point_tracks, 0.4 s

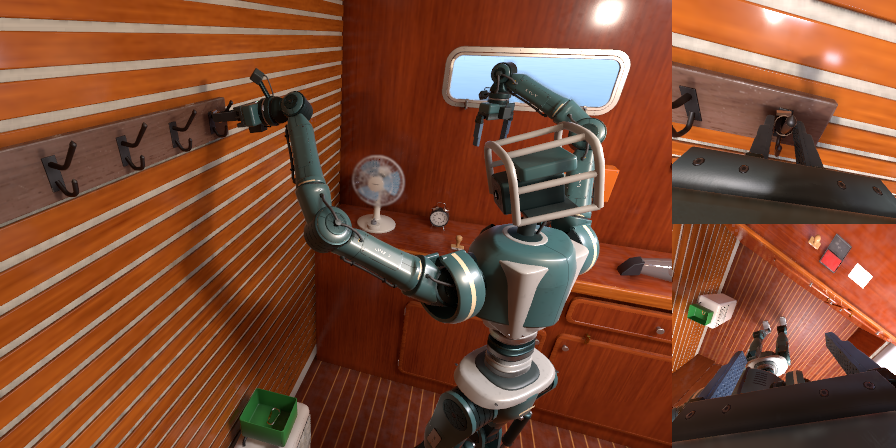R 512 -278 1217, -2 89 46, 90 -19 40, 110. L -288 -272 925, -94 -1 33, 30 -43 85, 27. Camera 1801, 1 -89 -46
0: (496.8, 101.8, 1.162)
1: (474.4, 141.4, 1.191)
2: (502.8, 137.5, 1.244)
10: (262.9, 111.1, 0.885)
11: (226.4, 113.7, 0.945)
12: (215.7, 117.0, 0.905)

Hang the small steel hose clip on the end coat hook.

0: (496.7, 101.8, 1.162)
1: (474.4, 141.4, 1.191)
2: (502.8, 137.4, 1.243)
10: (261.5, 120.8, 0.898)
11: (222.9, 116.8, 0.945)
12: (215.2, 119.3, 0.916)
